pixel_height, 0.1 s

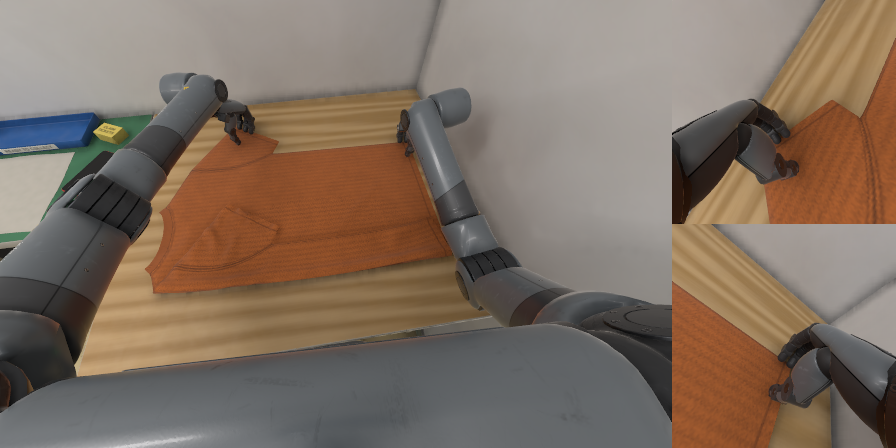R 204 543 584, -1 100 0, -13 0 99, 38, tips 17 19 124, 26 74 124, 6 74 124, -15 74 121. L -282 545 630, -2 100 0, -41 -1 -91, 38, tips 17 -20 124, 26 -74 125, 6 -74 124, -15 -74 121. Base. Camera 564, 0 86 50, 100 0 0

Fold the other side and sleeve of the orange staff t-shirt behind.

R405145018500500500501t500500500i500500500m500500500r500500500 L242135015500500500501t500500500i500500500m500500500r500500500 B500500500
